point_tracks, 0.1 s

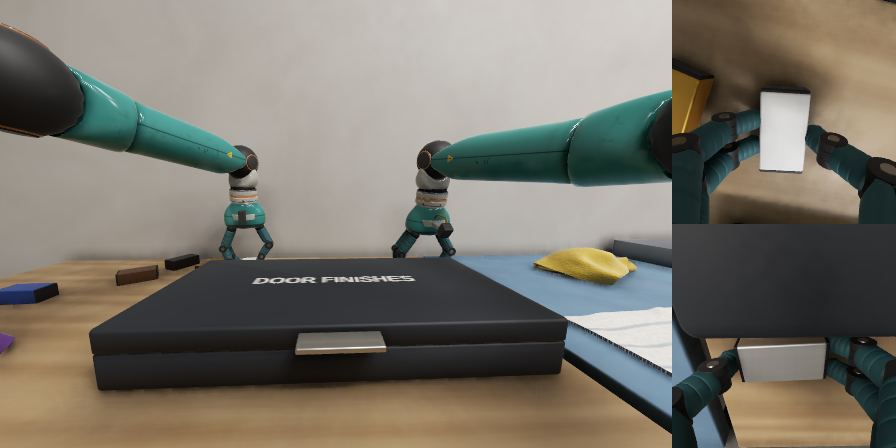R 189 101 499, -2 95 30, -100 1 -9, 64, tips 0 -42 145, 12 39 147, -12 39 146. L -215 91 551, -3 97 24, 98 -3 21, 31, tips 0 23 145, 12 -24 146, -12 -24 146. Base. Camera 191, 0 -99 -14
0: (427.3, 216.7, 0.463)
1: (437.6, 268.0, 0.503)
2: (401.4, 269.0, 0.496)
3: (0.000, -0.042, 0.145)
4: (0.012, 0.039, 0.147)
5: (-0.012, 0.039, 0.146)
10: (244.0, 212.2, 0.522)
11: (258.4, 259.4, 0.557)
12: (236.5, 260.7, 0.546)
13: (0.000, 0.023, 0.145)
14: (0.012, -0.024, 0.146)
15: (-0.012, -0.024, 0.146)
base: (0.000, 0.000, 0.000)

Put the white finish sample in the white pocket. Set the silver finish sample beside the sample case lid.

0: (427.8, 207.5, 0.461)
1: (434.7, 259.9, 0.500)
2: (405.2, 260.6, 0.494)
3: (0.000, -0.029, 0.143)
4: (0.012, 0.030, 0.146)
5: (-0.012, 0.029, 0.145)
10: (243.6, 204.4, 0.520)
11: (254.9, 252.5, 0.553)
12: (239.4, 253.3, 0.545)
13: (0.000, 0.010, 0.140)
14: (0.012, -0.013, 0.143)
15: (-0.012, -0.012, 0.142)
